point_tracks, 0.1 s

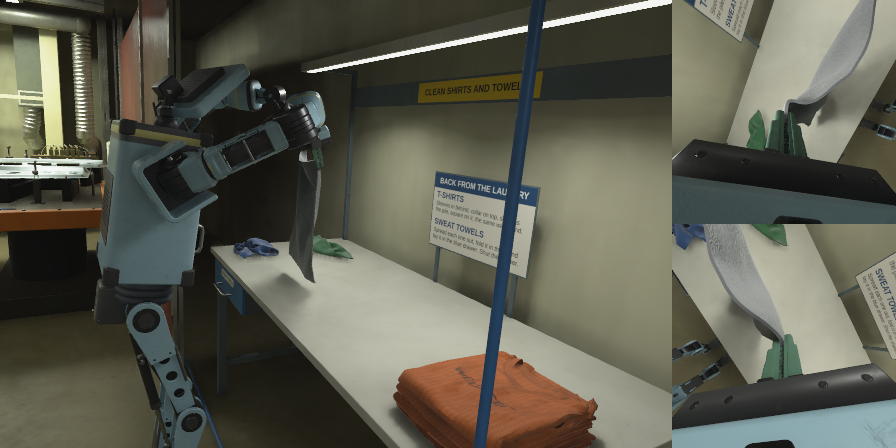R -58 -212 1607, 19 78 60, 95 -31 10, 3. L -135 -312 1799, 47 86 18, -73 50 -47, 3. Base. Camera 1404, 6 -98 -20
0: (310.6, 131.1, 1.535)
1: (315.2, 163.0, 1.606)
2: (321.3, 161.1, 1.608)
10: (285.3, 115.1, 1.777)
11: (298.2, 144.1, 1.794)
12: (302.7, 141.7, 1.804)
base: (0.000, 0.000, 0.000)

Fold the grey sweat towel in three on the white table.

0: (313.5, 125.5, 1.533)
1: (320.0, 158.2, 1.597)
2: (325.3, 156.1, 1.601)
10: (284.5, 115.6, 1.778)
11: (297.9, 144.4, 1.794)
12: (302.4, 141.9, 1.804)
